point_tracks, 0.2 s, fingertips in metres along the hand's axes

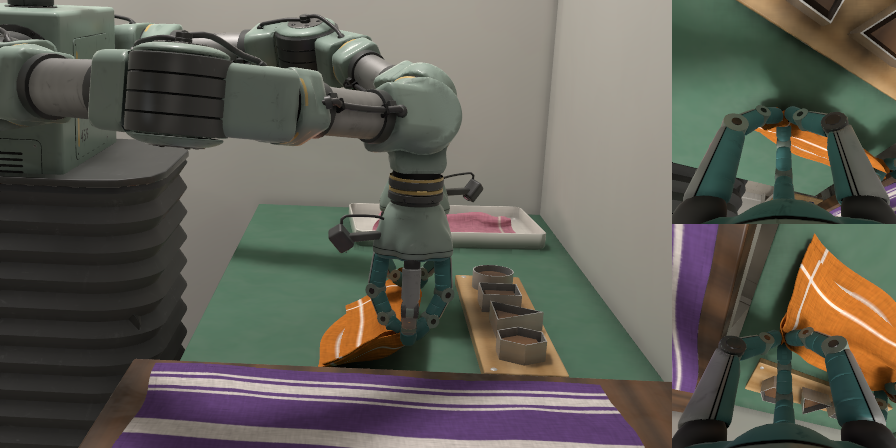R 82 120 1088, -3 97 24, 8 -23 97, 4, tips 0 -11 145, 10 5 144, -8 5 143. L 99 73 1281, -3 97 24, 82 16 -55, 3, tips 0 10 145, 7 -6 144, -8 -5 142. Base. Camera 433, 3 -97 -24
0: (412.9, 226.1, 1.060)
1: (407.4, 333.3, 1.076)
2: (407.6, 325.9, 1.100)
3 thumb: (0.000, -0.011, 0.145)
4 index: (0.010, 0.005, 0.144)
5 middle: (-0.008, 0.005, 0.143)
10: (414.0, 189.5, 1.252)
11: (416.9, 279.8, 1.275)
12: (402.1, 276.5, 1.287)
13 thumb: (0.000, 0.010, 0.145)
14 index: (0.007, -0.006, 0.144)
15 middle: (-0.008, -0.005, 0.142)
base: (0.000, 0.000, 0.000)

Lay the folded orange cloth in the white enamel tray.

0: (400.7, 160.1, 1.044)
1: (395.2, 269.4, 1.062)
2: (395.6, 264.4, 1.082)
3 thumb: (0.000, -0.001, 0.140)
4 index: (-0.001, -0.001, 0.138)
5 middle: (0.002, -0.001, 0.137)
10: (403.2, 133.1, 1.236)
11: (405.3, 225.4, 1.259)
12: (392.2, 222.9, 1.270)
13 thumb: (0.000, 0.000, 0.140)
14 index: (-0.004, 0.002, 0.137)
15 middle: (0.001, 0.000, 0.137)
